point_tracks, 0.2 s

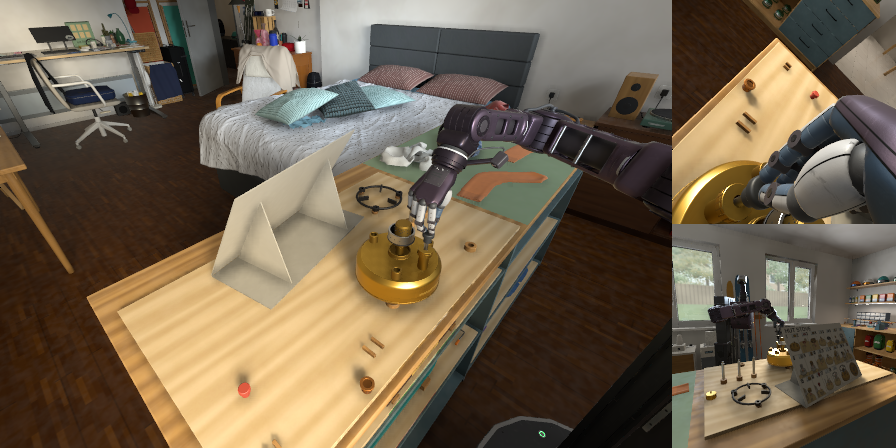R 182 6 639, 1 82 58, -69 42 -59, 1, tips 13 31 105, 20 43 105, 5 47 105, -8 34 56, -18 33 50. Base. Camera 573, -1 -82 -58
0: (439.7, 169.6, 0.569)
1: (431.5, 223.6, 0.645)
2: (426.0, 228.1, 0.633)
3: (0.013, 0.031, 0.105)
4: (0.020, 0.043, 0.105)
5: (0.005, 0.047, 0.105)
6: (-0.008, 0.034, 0.056)
7: (-0.018, 0.033, 0.050)
base: (0.000, 0.000, 0.000)

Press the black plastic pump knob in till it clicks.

0: (439.6, 170.5, 0.570)
1: (431.4, 224.2, 0.646)
2: (425.9, 228.8, 0.634)
3: (0.013, 0.036, 0.105)
4: (0.020, 0.041, 0.105)
5: (0.005, 0.043, 0.105)
6: (-0.009, 0.033, 0.056)
